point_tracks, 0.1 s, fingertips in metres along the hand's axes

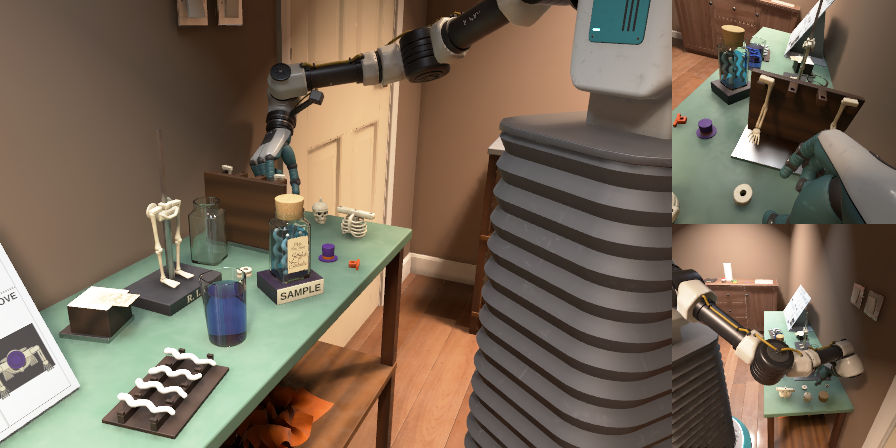R -102 -66 1192, 31 95 9, -58 26 -77, 23, tips 15 21 125, 15 74 125, 7 44 74, -10 40 66, -22 39 59. Base. Camera 427, 2 -94 -34
0: (267.6, 136.0, 1.181)
1: (292.4, 189.1, 1.208)
2: (279.1, 193.7, 1.175)
3 thumb: (0.015, 0.021, 0.125)
4 index: (0.015, 0.074, 0.125)
5 middle: (0.007, 0.044, 0.074)
6 ring: (-0.010, 0.040, 0.066)
7 little: (-0.022, 0.039, 0.059)
base: (0.000, 0.000, 0.000)

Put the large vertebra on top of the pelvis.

0: (270.9, 147.6, 1.181)
1: (296.4, 199.9, 1.210)
2: (283.8, 205.0, 1.176)
6 ring: (-0.010, 0.040, 0.065)
7 little: (-0.021, 0.039, 0.059)
